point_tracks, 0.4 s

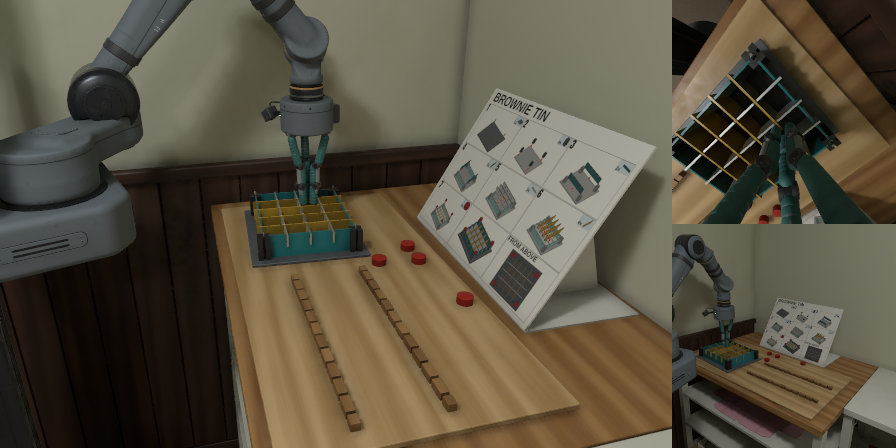R -57 -54 1127, -1 91 41, -20 -40 89, 7. Base. Camera 470, 0 -91 -41
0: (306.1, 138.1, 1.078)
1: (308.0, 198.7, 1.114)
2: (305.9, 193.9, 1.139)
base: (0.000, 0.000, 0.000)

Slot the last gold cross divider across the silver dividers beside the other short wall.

0: (306.3, 138.2, 1.078)
1: (308.7, 200.1, 1.108)
2: (305.4, 192.6, 1.146)
